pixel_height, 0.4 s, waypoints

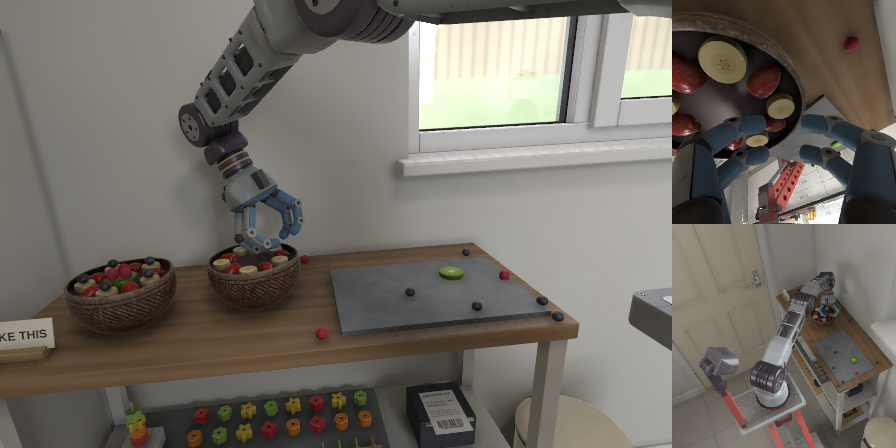R -112 235 667, 44 89 -11, 59 -20 78, 34, tips 18 -25 131, 18 25 131, -18 24 130, -18 -24 130. Camera 329, -2 29 96, 100 5 0

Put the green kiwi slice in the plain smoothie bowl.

R315232109504487512514t500493500i500507500m500507500r500493500
